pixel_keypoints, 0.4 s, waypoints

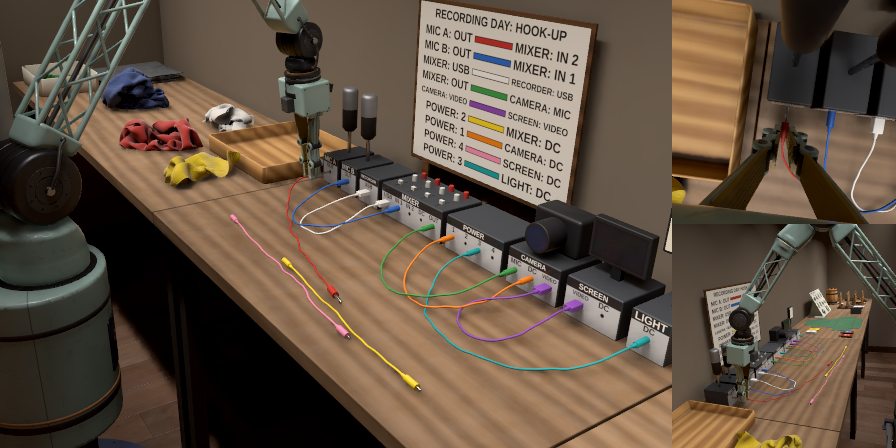R -63 -143 1921, 8 89 45, 55 34 -77, 12. Base. Camera 686, 1 -92 -40

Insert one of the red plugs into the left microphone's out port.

R474351503476414501480417505
